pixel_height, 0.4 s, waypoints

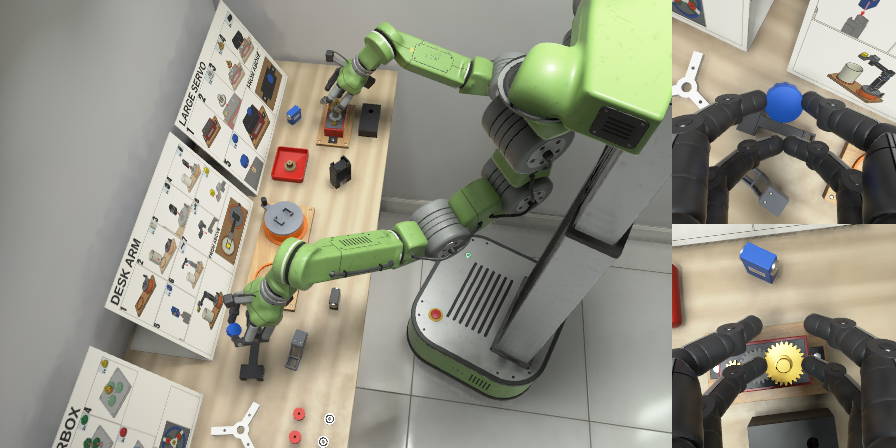R -43 1185 1086, -51 85 13, 25 0 97, 30, tips 18 -23 146, 18 23 147, -18 22 147, -18 -22 146. L -219 1122 417, -51 85 -14, -27 0 96, 23, tips 18 19 146, 18 -20 146, -18 -7 142, -18 7 142. Base. Camera 1276, -2 86 50, 100 3 0

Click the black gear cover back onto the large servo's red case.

R349093111498495490547t500474500i500526499m500528500r500473500 L242327154500500500485t500488495i503516494m500502499r500498499 B500500499
